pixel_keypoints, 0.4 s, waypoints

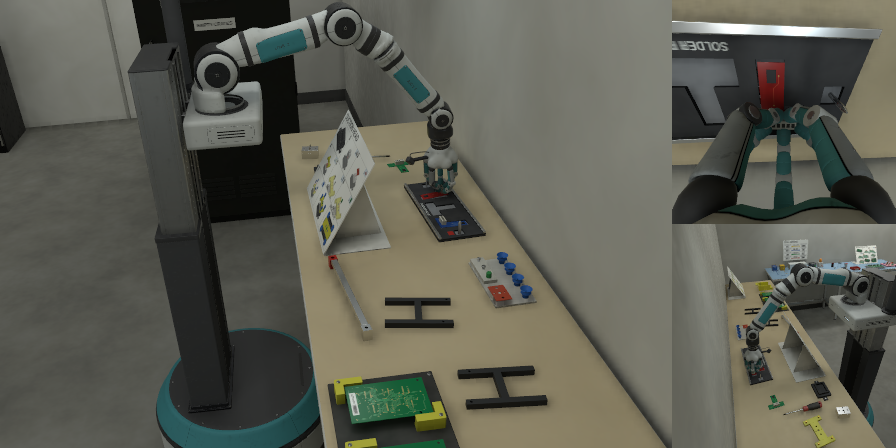R 334 -120 2075, 11 81 58, 66 -50 57, 16, tips 0 -13 146, 12 -4 147, 13 17 146, -8 11 146, -22 -8 146. Base. Camera 977, -5 -87 -50

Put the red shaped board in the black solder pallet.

R603395499600445502604441498t498506496i490508493m491489493r511485488l515507492 B500500500
